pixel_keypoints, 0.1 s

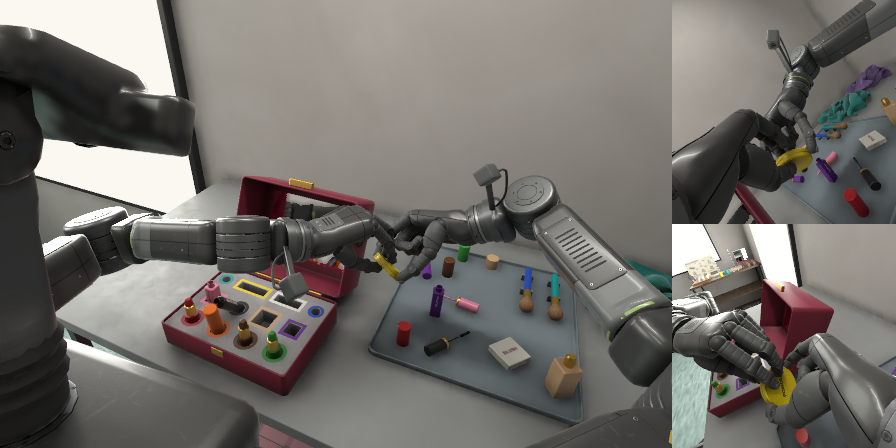R 88 60 651, -70 71 5, -43 -48 77, 36, tips 14 11 124, 15 79 125, 7 45 63, -10 42 56, -22 41 51. L 72 56 638, 58 50 64, -69 72 6, 8, tips 15 -34 124, 24 -57 126, 6 -57 125, -10 -40 60, -21 -39 54. Base. Camera 559, 0 -85 -53

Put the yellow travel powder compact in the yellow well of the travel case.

R615463498573560496552530502t501495500i500506500m500500502r500500501l501500501 L500493500540558500549545501t501488496i498507498m500506498r500499498l500500499 B500500500
